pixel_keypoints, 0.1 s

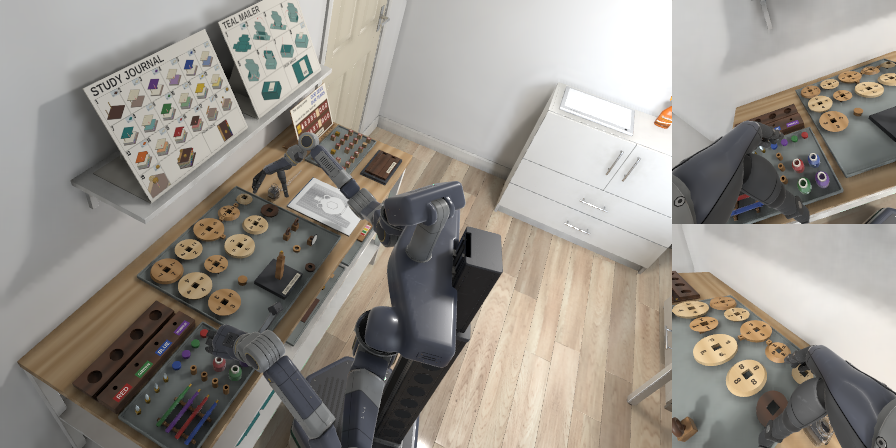R -243 -118 1784, -16 92 35, -99 -14 -8, 96, tips 15 -12 123, 21 106 124, 4 106 125, -13 107 122, -28 104 102. L -252 306 1224, -1 44 90, 92 37 -17, 96, tips 15 12 123, 21 -106 124, 4 -106 125, -13 -107 122, -28 -104 102. Base. Camera 1321, 15 -69 -70

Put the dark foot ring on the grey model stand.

R438417514450466514419459514 L392660500 B500500500
